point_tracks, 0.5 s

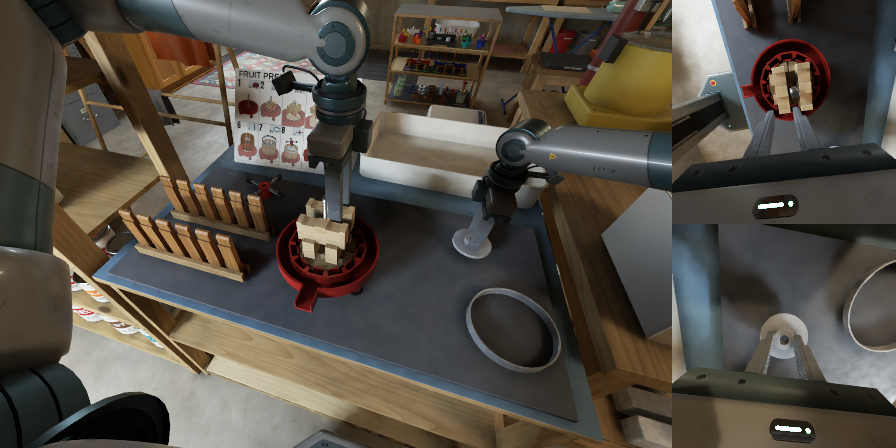R 336 35 694, 0 69 72, -29 69 -66, 37. L 6 -34 506, 1 69 73, 30 -69 65, 35. Base. Head 17 46. Camera 582, 0 -69 -72
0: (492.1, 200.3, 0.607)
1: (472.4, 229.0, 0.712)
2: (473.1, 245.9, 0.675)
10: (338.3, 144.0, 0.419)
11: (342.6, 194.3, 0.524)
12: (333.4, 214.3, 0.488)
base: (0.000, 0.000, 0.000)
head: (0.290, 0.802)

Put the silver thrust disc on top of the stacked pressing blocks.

0: (459.0, 165.5, 0.527)
1: (442.2, 205.0, 0.629)
2: (441.3, 219.4, 0.599)
10: (282.1, 117.0, 0.437)
11: (296.6, 171.9, 0.540)
12: (285.9, 187.5, 0.508)
